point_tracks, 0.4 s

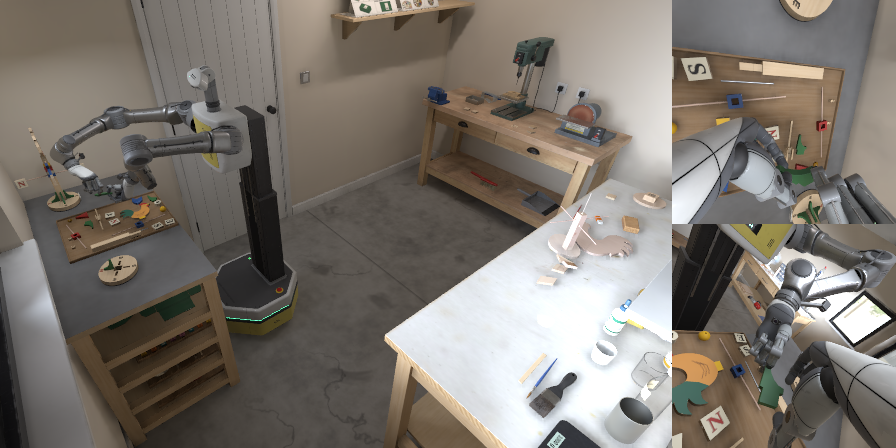R -1157 -146 1913, 8 89 45, 91 11 -39, 26, tips 15 21 122, 17 80 123, 6 47 79, -11 44 71. L -1107 -150 1938, -97 1 23, -11 -90 -42, 0, tips 18 -41 122, 20 -61 124, 7 -48 69, -11 -46 60. Base. Camera 2081, 0 -81 -59
0: (85.4, 168.9, 1.860)
1: (91.2, 192.3, 1.922)
2: (97.8, 193.0, 1.904)
3: (0.015, 0.021, 0.122)
4: (0.017, 0.080, 0.123)
5: (0.006, 0.047, 0.079)
6: (-0.011, 0.044, 0.071)
10: (128.8, 191.5, 1.910)
11: (107.0, 190.3, 1.933)
12: (108.4, 194.2, 1.942)
13: (0.018, -0.041, 0.122)
14: (0.020, -0.061, 0.124)
15: (0.007, -0.048, 0.069)
16: (-0.011, -0.046, 0.060)
base: (0.000, 0.000, 0.000)

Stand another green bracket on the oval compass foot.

0: (79.2, 161.2, 1.828)
1: (85.3, 185.2, 1.890)
2: (91.9, 185.9, 1.872)
3: (0.015, 0.022, 0.122)
4: (0.017, 0.081, 0.123)
5: (0.006, 0.047, 0.080)
10: (130.6, 193.7, 1.900)
11: (107.5, 194.1, 1.916)
12: (109.2, 198.0, 1.925)
13: (0.019, -0.052, 0.117)
14: (0.021, -0.050, 0.119)
16: (-0.011, -0.045, 0.061)
